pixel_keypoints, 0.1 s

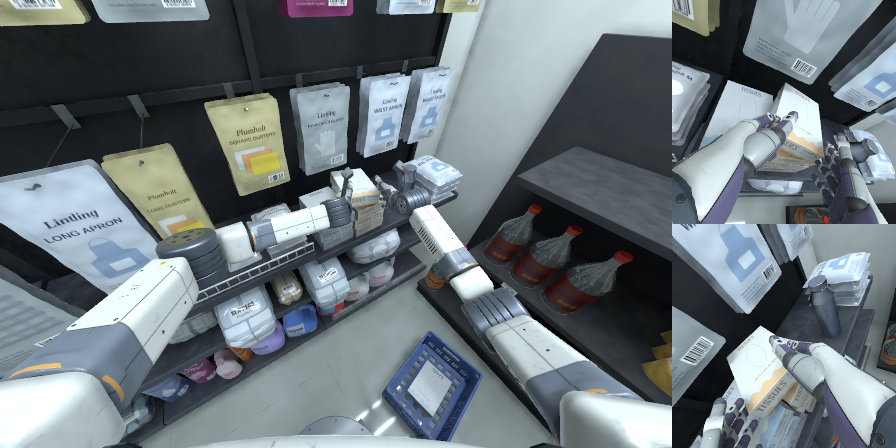R 113 -102 809, -78 4 62, 57 -36 74, 31, tips 69 87 87, 31 127 112, 5 139 116, -21 129 111, -45 109 97. L 85 -76 774, 76 1 66, 62 32 -72, 30, tips 68 -88 86, 32 -128 110, 6 -138 116, -21 -129 112, -46 -109 97. Base. Head 0 45. Camera 1482, 0 -71 -71

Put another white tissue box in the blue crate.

R556458474521464485526461472t500501499i501503497m501492505r501493504l500500500 L493468483525474488518469476t499499500i500499499m504515508r500500500l500501500 B500500500 E500500
